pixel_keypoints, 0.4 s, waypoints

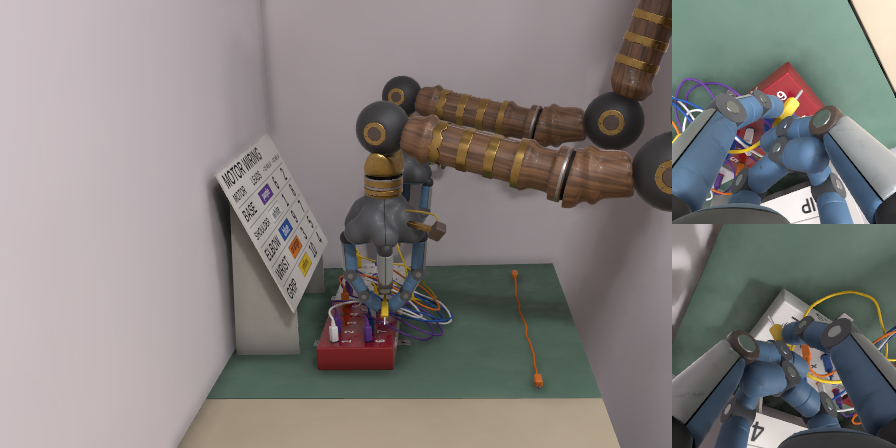R 131 19 1865, -1 98 19, -28 18 -94, 0, tips 0 17 152, 11 0 177, 0 -24 112, -17 0 180. L 78 123 1438, 3 94 33, -2 33 -94, 0, tips 0 -17 153, 14 0 179, 0 24 112, -13 -1 178. Base. Camera 600, -6 -97 -25

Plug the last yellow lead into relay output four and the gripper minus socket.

R567401493562488486557488486t500503497i497500497m500498501r504500498 L543474515539577524537566525t500497496i492500496m500501501r507500496 B500500500
